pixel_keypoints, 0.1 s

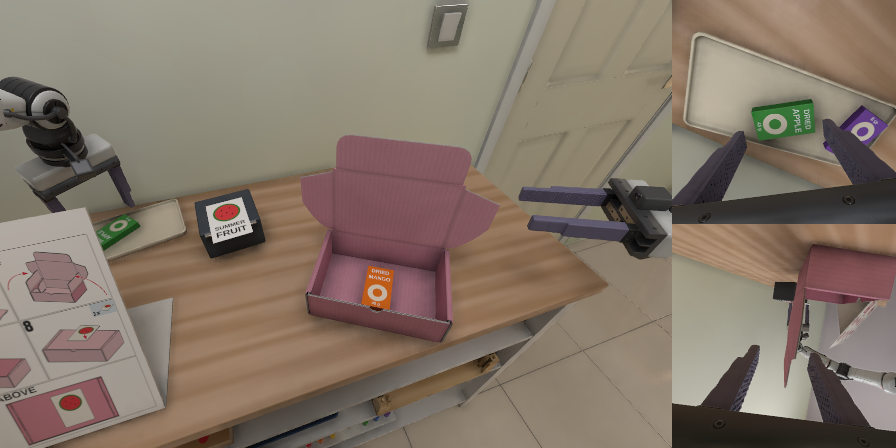R 319 -26 484, -97 -10 22, -23 68 -69, 62. L -490 -18 632, -21 60 77, -52 60 -60, 98. Base. Head 6 45. Camera 499, 0 -71 -70

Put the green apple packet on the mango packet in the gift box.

R782485500 L246432518 B500500500
